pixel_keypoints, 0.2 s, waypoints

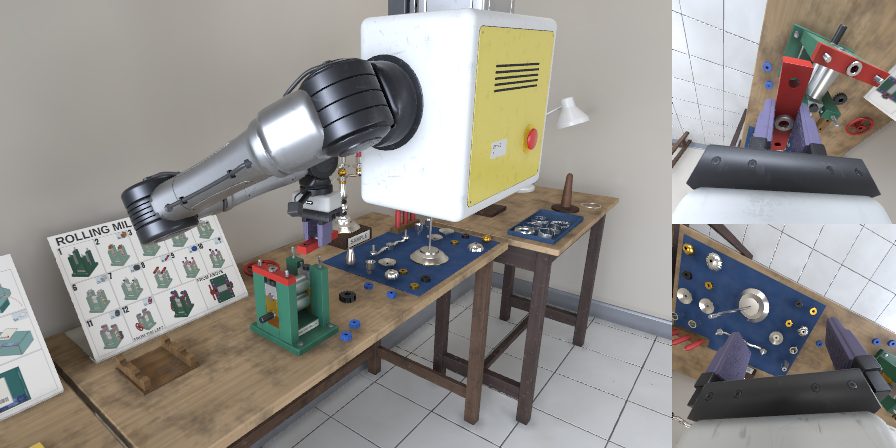R 244 -143 1338, 39 88 25, -12 32 -94, 94. L -39 30 1029, 2 95 32, -84 -16 52, 24. Base. Camera 625, -2 -95 -32

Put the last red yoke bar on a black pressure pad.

R570364500 L479426509477505502485506516 B500500500
